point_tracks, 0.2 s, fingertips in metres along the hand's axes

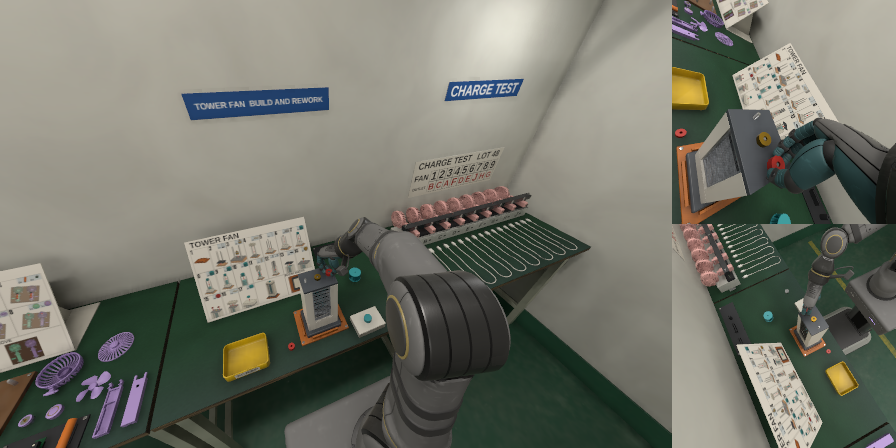R -22 142 676, 1 80 60, -79 -36 49, 13, tips 13 25 104, 20 51 105, 5 52 106. Base. Camera 775, 0 -80 -60
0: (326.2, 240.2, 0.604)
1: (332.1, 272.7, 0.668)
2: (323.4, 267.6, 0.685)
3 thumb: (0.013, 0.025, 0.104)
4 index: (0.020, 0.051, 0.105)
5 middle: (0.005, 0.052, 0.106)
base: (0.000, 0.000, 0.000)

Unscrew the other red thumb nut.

0: (326.3, 239.8, 0.605)
1: (330.7, 269.7, 0.677)
2: (324.1, 269.3, 0.678)
3 thumb: (0.011, 0.036, 0.100)
4 index: (0.019, 0.046, 0.103)
5 middle: (0.005, 0.043, 0.102)
